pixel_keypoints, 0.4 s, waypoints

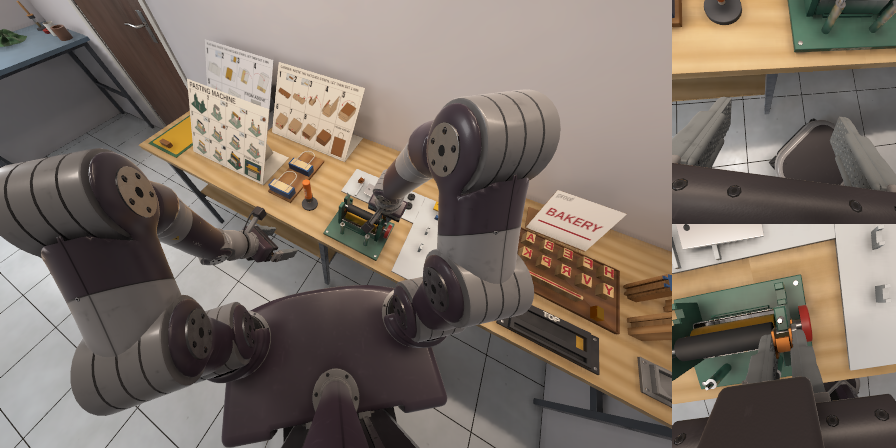R 157 -26 711, 16 25 96, 87 43 -25, 17. L -166 54 679, 44 3 90, 71 60 -36, 94. Base. Camera 744, 0 -51 -86

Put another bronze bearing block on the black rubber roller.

R549474529544490521549493527 L414528500 B500500500
